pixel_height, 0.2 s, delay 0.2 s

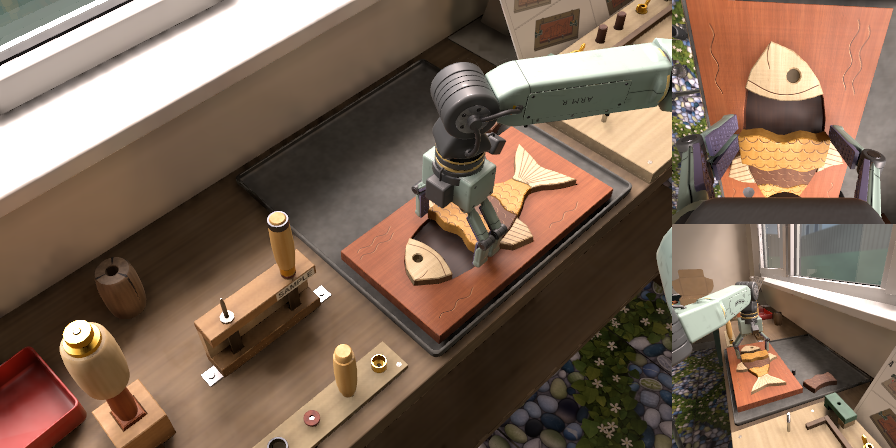R 113 829 676, 0 100 0, -68 0 73, 107. Base. Camera 876, -5 76 65, 100 7 0

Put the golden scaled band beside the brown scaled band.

R452235038500500500494 B500500500
